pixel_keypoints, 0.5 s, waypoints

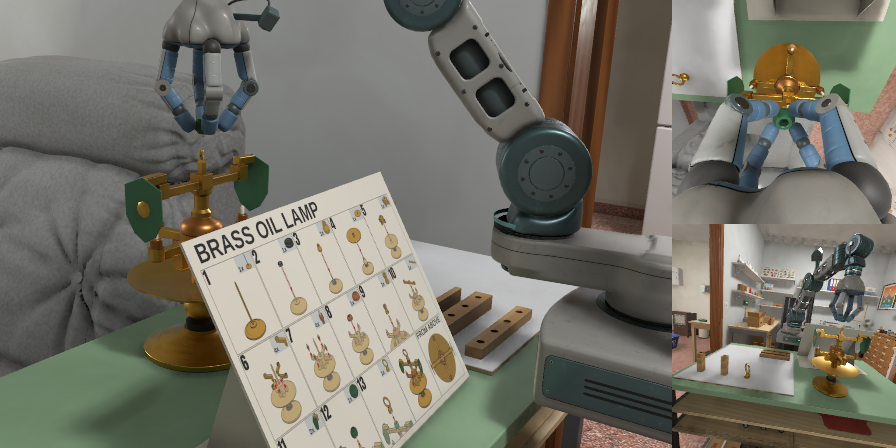R -171 -139 1133, -4 96 27, -96 4 -28, 26, tips 0 -22 157, 22 0 157, 0 23 158, -23 0 157. Base. Camera 498, 4 -96 -26

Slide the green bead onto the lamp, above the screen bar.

R365209498377348496353347499t500506498i490500496m500488495r510500496 B500500500
